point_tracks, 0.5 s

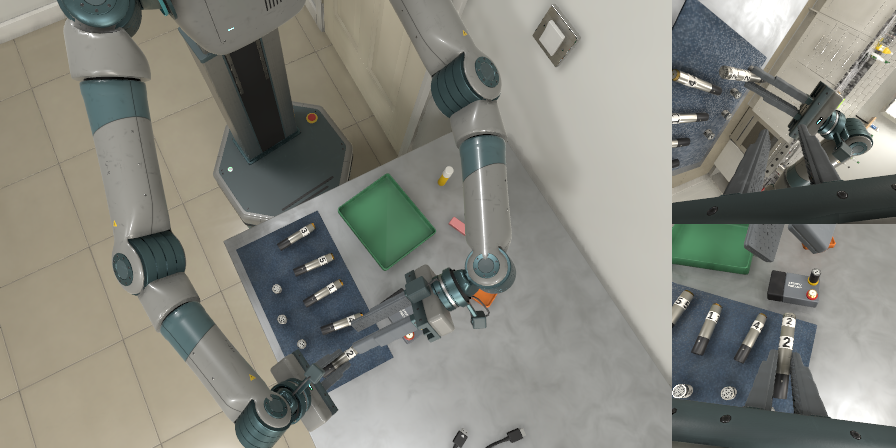R 7 286 902, 46 -8 88, 58 78 -23, 19. L 45 203 792, -81 49 31, 3 57 -82, 40. Camera 1906, 0 -26 -97
0: (308.8, 383.9, 0.796)
1: (333.2, 352.5, 0.907)
2: (343.9, 368.4, 0.898)
10: (416.6, 305.3, 0.755)
11: (360.8, 347.1, 0.767)
12: (358.4, 321.4, 0.817)

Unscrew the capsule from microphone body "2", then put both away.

0: (263.4, 383.3, 0.751)
1: (313.5, 353.8, 0.834)
2: (318.0, 363.6, 0.828)
10: (416.6, 305.7, 0.755)
11: (354.8, 339.3, 0.764)
12: (363.9, 329.4, 0.821)
